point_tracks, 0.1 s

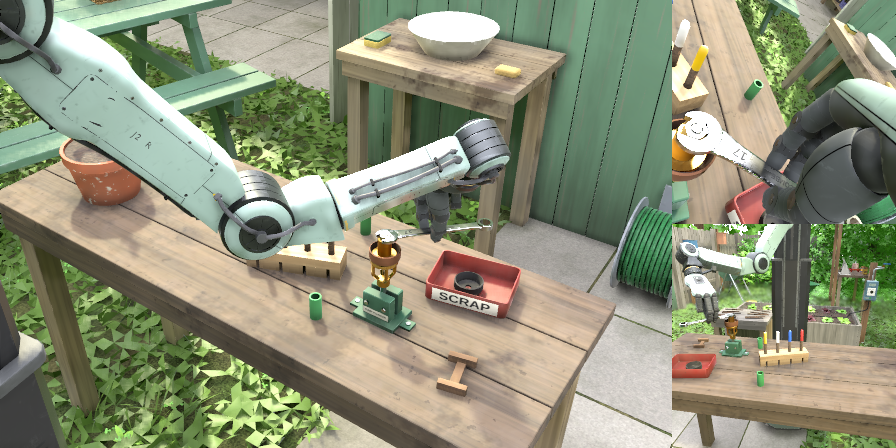R 173 7 1276, 2 81 59, -17 -58 80, 14, tips 20 42 148, 31 75 150, 8 75 151, -14 51 69. Camera 911, -1 -83 -56
0: (437.3, 169.3, 1.205)
1: (435.7, 232.7, 1.262)
2: (430.3, 221.4, 1.289)
3: (0.020, 0.042, 0.148)
4: (0.031, 0.075, 0.150)
5: (0.008, 0.075, 0.151)
6: (-0.014, 0.051, 0.069)

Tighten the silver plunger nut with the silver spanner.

0: (438.6, 171.2, 1.200)
1: (435.3, 232.7, 1.262)
2: (432.7, 226.0, 1.278)
3: (0.020, 0.044, 0.148)
4: (0.031, 0.071, 0.149)
5: (0.008, 0.067, 0.147)
